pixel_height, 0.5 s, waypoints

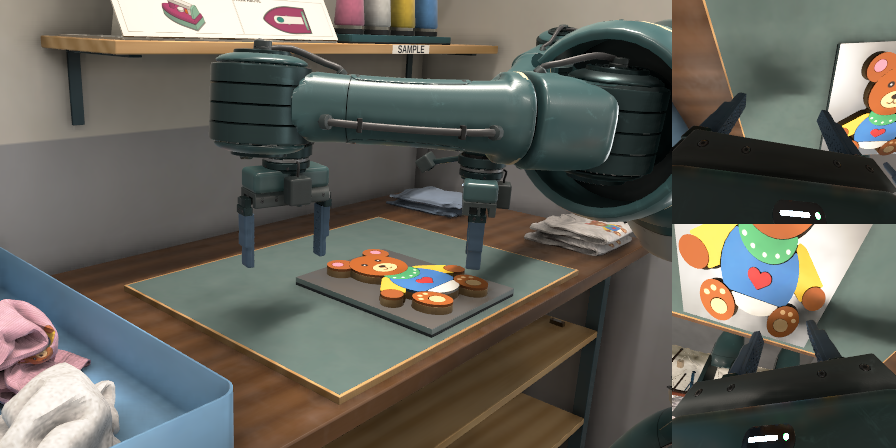R 219 319 968, -1 100 0, 18 0 98, 61. L -62 297 885, 0 100 1, 85 0 52, 100. Base. Camera 401, 1 28 96, 100 -3 0

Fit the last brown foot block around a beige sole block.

R489226103500532499500 L284251104 B500500500
